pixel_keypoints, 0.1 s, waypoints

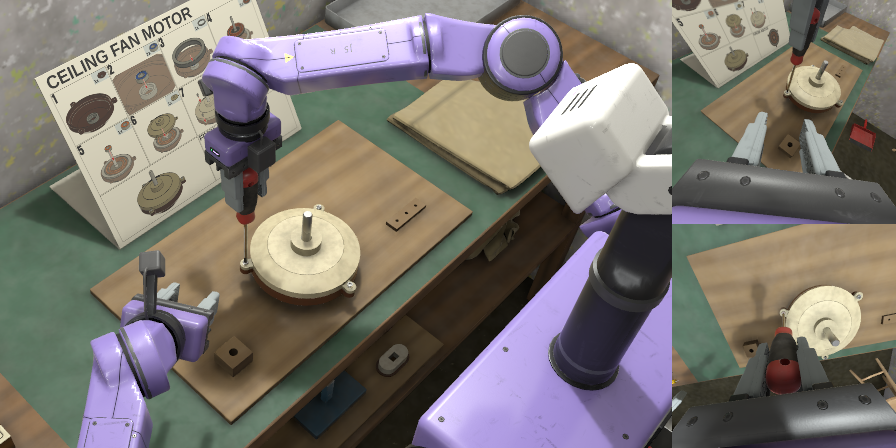R -126 -44 1197, -5 68 74, 70 -51 51, 33. L -182 97 1087, 15 -24 96, 97 21 -9, 42. Base. Camera 1924, 8 -65 -75

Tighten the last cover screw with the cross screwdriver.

R411344489411448497419435484 L323664501379620500333604500 B500500500
